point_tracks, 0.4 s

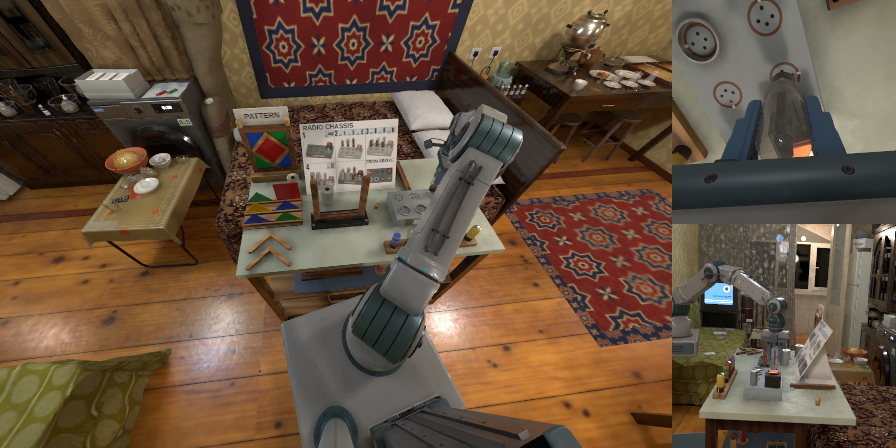R 409 -184 898, 0 59 81, 12 -80 59, 35. Base. Camera 767, 0 -59 -81
0: (449.6, 151.8, 0.801)
1: (438.1, 181.9, 0.882)
2: (436.1, 172.6, 0.914)
base: (0.000, 0.000, 0.000)

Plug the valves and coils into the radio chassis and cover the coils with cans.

0: (449.1, 154.2, 0.810)
1: (437.6, 183.0, 0.893)
2: (436.0, 175.3, 0.920)
